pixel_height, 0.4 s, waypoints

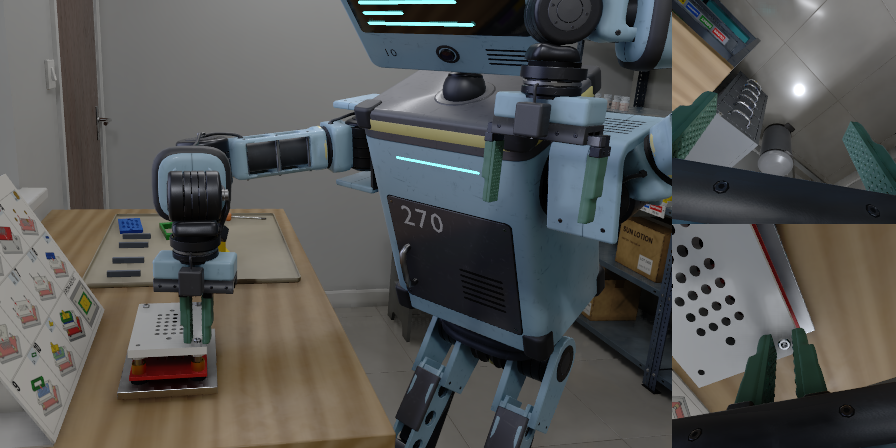R -184 406 841, 1 100 1, 100 -1 3, 15. L 239 154 704, 0 100 0, 70 0 -72, 110. Base. Camera 491, 1 26 96, 100 -5 0

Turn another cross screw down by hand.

R196333086500523500485 B500500500
